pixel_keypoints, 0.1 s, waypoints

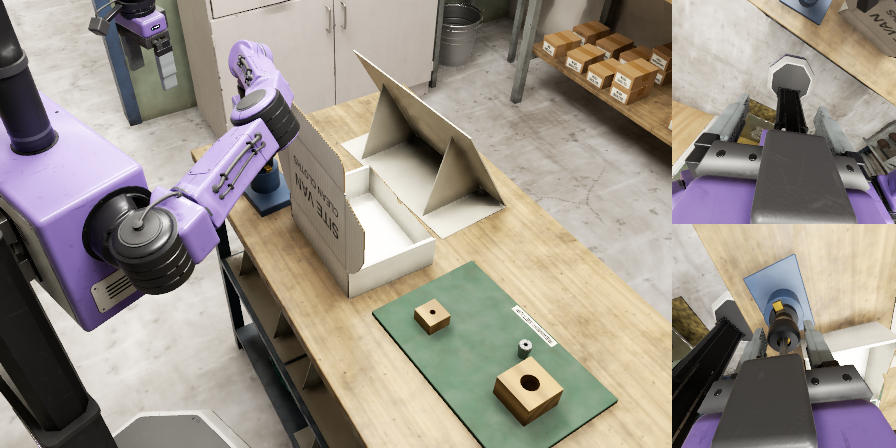R -173 -187 1504, 2 72 69, 93 -27 25, 54. L -345 -286 1236, 2 72 70, 73 47 -50, 94. Base. Camera 1056, -2 -72 -70

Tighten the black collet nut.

R419310500419378504430374496 L303184500 B500500499
